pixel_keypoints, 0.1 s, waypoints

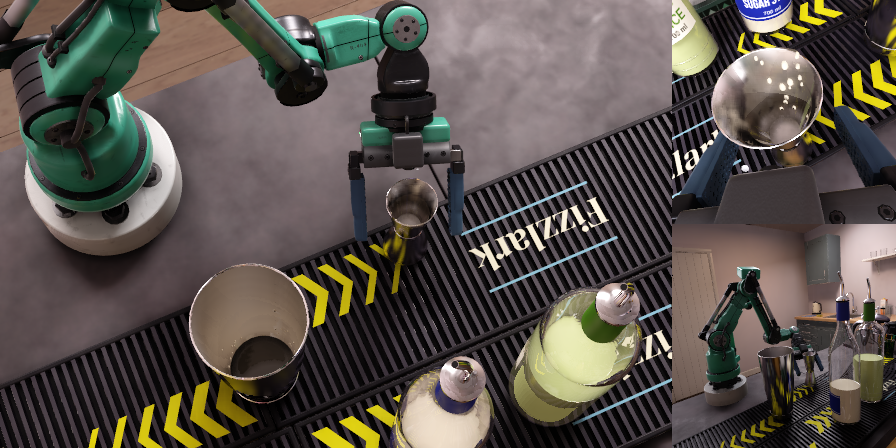R 66 -1 1023, 5 96 29, -100 6 -2, 76. Camera 1026, -1 -34 -94

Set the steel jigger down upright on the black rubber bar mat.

R566292497622481498519491498
